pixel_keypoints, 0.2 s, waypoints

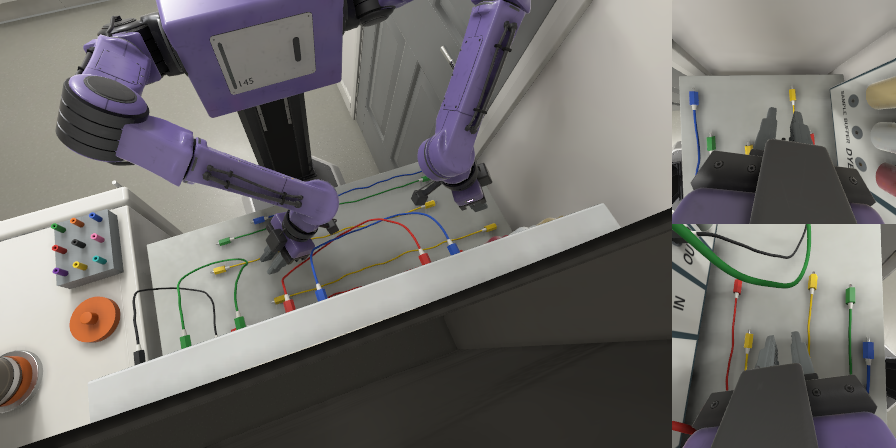R -143 85 738, -52 60 60, -53 -78 33, 22. L 310 -53 735, 58 32 75, 9 89 -45, 22. Base. Camera 776, 0 -37 -93

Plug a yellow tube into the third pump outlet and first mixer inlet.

R471548470445600476438573477 L639466540658496542650472537 B500500500
